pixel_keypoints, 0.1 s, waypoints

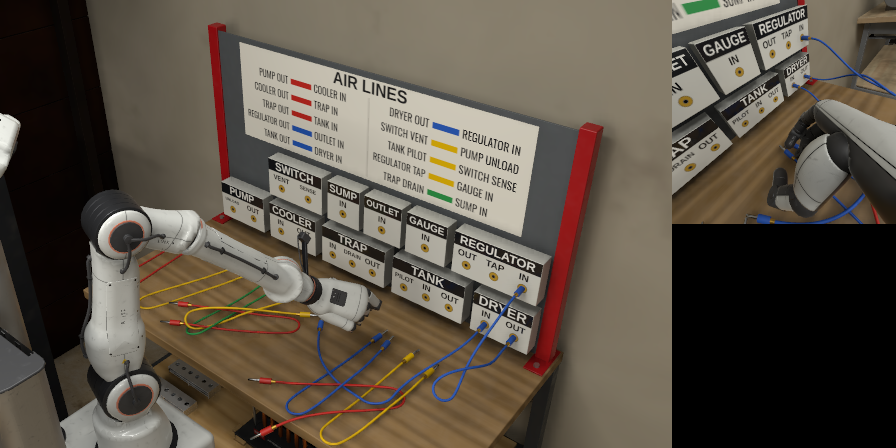R 32 195 1806, 5 26 96, 97 22 -11, 22, tips 23 36 155, 24 97 157, 9 62 105, -14 57 94, -30 55 85. Base. Camera 1251, 0 -85 -53

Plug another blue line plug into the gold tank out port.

R481609536478623532491625533t500500500i500500500m500500500r500500499l500500500 B500500500
